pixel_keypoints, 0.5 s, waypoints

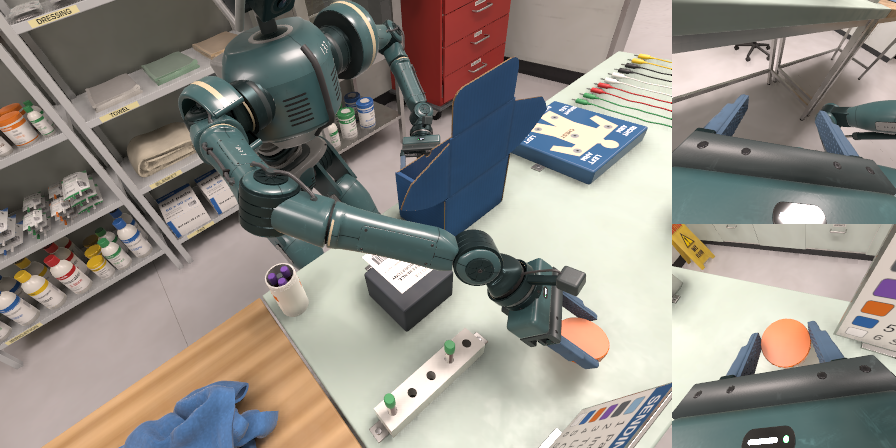R 360 163 516, 82 56 12, -40 71 -58, 65. L 255 -147 1063, -7 95 -32, -97 2 26, 94. Base. Camera 1414, -20 -69 -70

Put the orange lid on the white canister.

R702505300775553311780630302 L583315414 B500500500
